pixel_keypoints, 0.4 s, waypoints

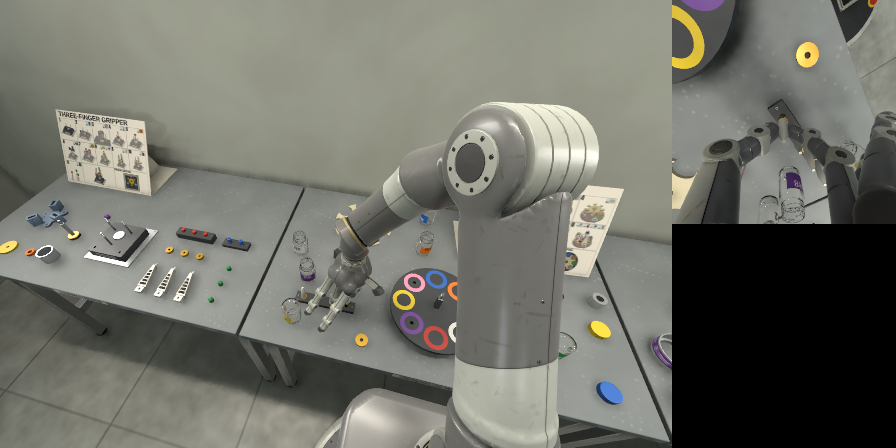R 34 207 851, -5 69 73, -76 45 -47, 8, tips 0 -18 176, 30 119 162, 0 14 177, -30 119 162. Base. Camera 855, 0 -66 -75

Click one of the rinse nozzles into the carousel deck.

R549576444544609447540616450t500518492i500488509m500473487r500488509 B500500500
